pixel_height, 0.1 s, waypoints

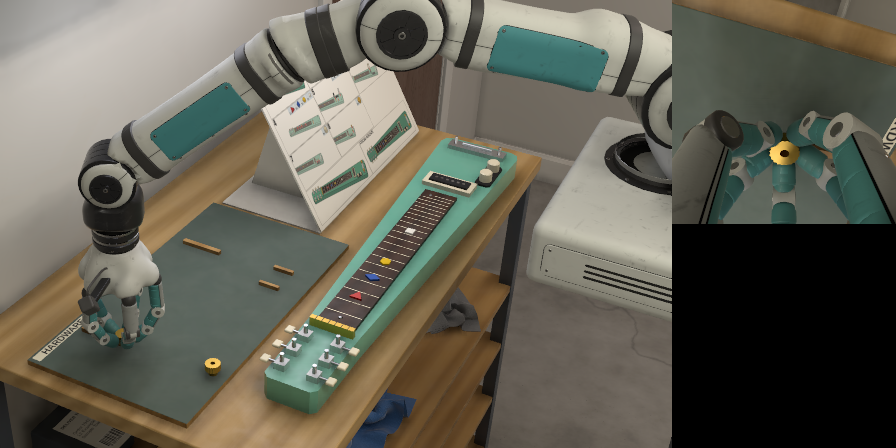R -251 927 1152, 0 100 0, -41 0 91, 16, tips 0 -16 146, 16 -5 146, 10 13 145, -9 12 146, -15 -5 146. Base. Camera 976, 2 54 84, 100 -4 0

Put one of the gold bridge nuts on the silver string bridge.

R138306079500488500485t500506496i489503494m495493495r506492495l511504494 B499500500
